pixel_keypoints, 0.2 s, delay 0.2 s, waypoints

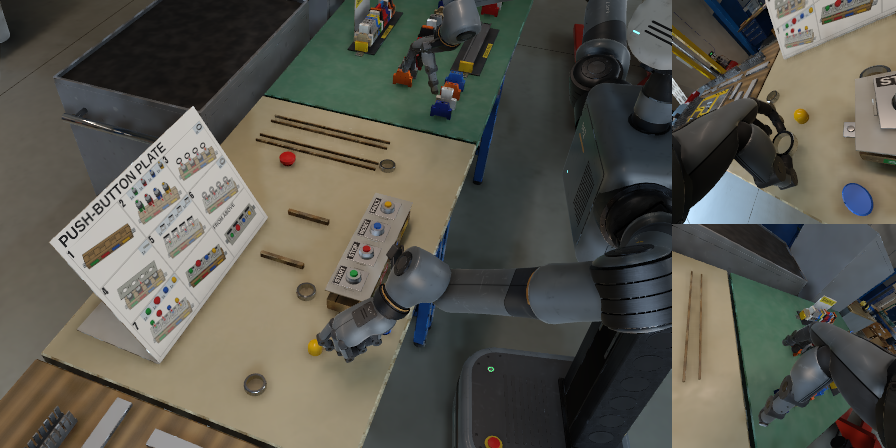R 214 -367 1557, 0 71 71, -45 -63 63, 96, tips 17 -13 122, 29 106 123, 6 107 125, -18 107 121. L 27 226 1123, -1 71 71, 95 -21 22, 20, tips 17 -21 108, 26 -71 108, 6 -45 64, -13 -42 57. Base. Camera 991, 0 -71 -71

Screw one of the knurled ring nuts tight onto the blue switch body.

R589215500 L516578445521643447508648450t501496498i500505498m500500500r500500500 B500500500
